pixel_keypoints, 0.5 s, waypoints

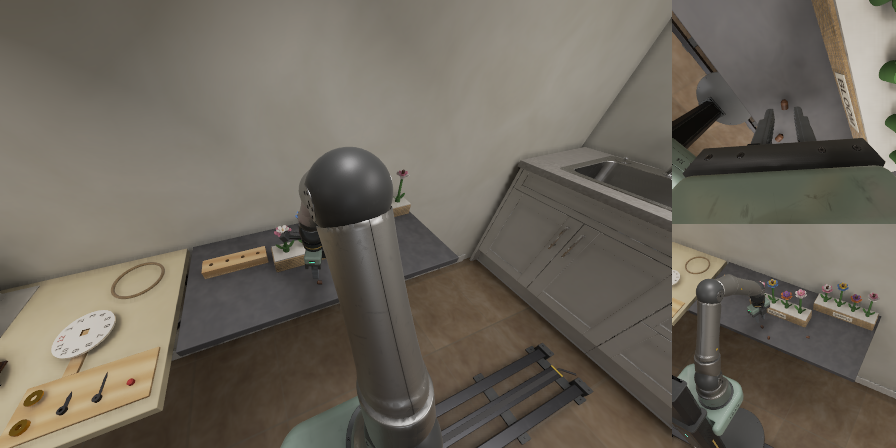R -66 156 749, 0 78 63, 3 -63 78, 28. Base. Camera 666, 0 -78 -63

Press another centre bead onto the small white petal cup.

R477538519479583518480566517 B500500500
